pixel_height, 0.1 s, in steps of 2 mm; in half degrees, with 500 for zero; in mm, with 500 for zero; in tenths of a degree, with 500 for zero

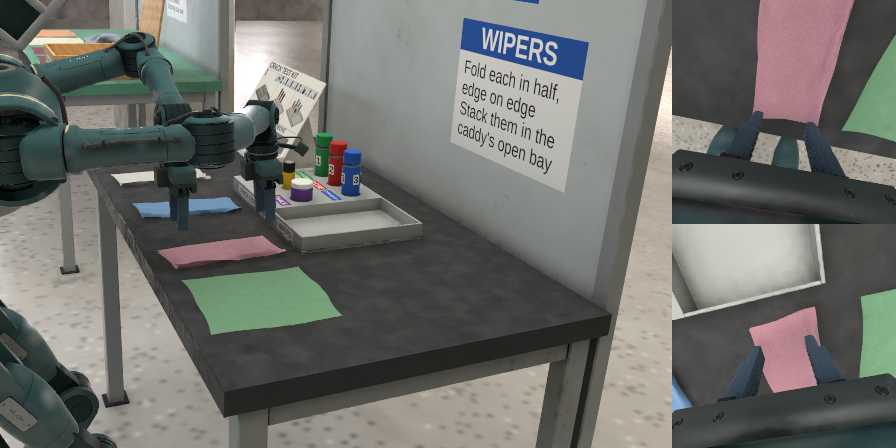R -122 555 1565, 6 100 3, 43 0 -90, 50. L -290 556 1485, 1 100 1, 42 1 -91, 50. Base. Camera 1500, 2 35 94, 100 -5 0

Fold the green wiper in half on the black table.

R264210472 L178219472 B500496500
